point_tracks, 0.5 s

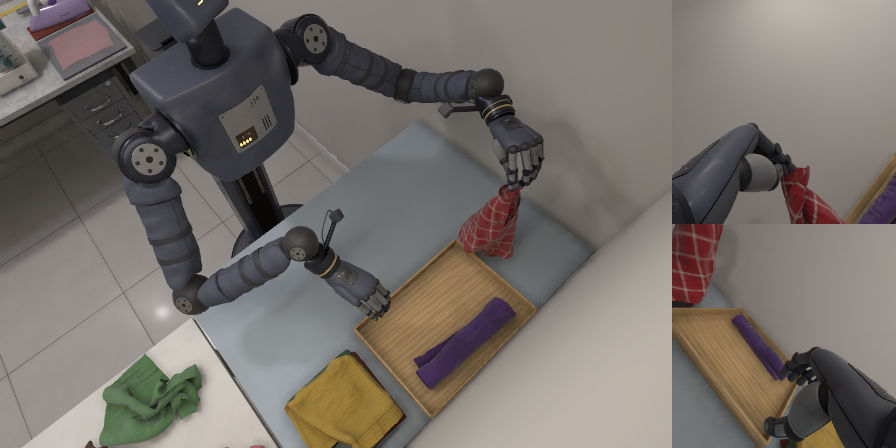R 78 167 910, 30 56 77, 81 27 -51, 60, tips 15 9 125, 21 84 125, 4 84 126, -13 84 121, -28 87 110. L 362 -81 804, 22 93 30, -12 -28 95, 0, tips 14 -54 120, 22 -48 125, 2 -47 125, -13 -47 122, -28 -49 110. Base. Camera 1835, -8 -48 -88
0: (355.6, 271.1, 0.818)
1: (354.3, 289.4, 0.931)
2: (384.1, 302.2, 0.890)
3: (0.015, 0.009, 0.125)
4: (0.021, 0.084, 0.125)
5: (0.004, 0.084, 0.126)
6: (-0.013, 0.084, 0.121)
7: (-0.028, 0.087, 0.110)
10: (507.4, 124.1, 0.768)
11: (510.2, 182.3, 0.814)
12: (515.6, 184.1, 0.795)
13: (0.014, -0.054, 0.120)
14: (0.022, -0.048, 0.125)
15: (0.002, -0.047, 0.125)
16: (-0.013, -0.047, 0.122)
17: (-0.028, -0.049, 0.110)
base: (0.000, 0.000, 0.000)

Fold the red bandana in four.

0: (355.5, 271.2, 0.817)
1: (354.2, 289.5, 0.930)
2: (384.1, 302.3, 0.889)
6: (-0.013, 0.085, 0.121)
7: (-0.028, 0.086, 0.110)
10: (492.7, 104.7, 0.710)
11: (500.8, 169.9, 0.741)
12: (506.3, 170.2, 0.722)
13: (0.019, -0.077, 0.105)
14: (0.019, -0.030, 0.116)
15: (0.005, -0.037, 0.119)
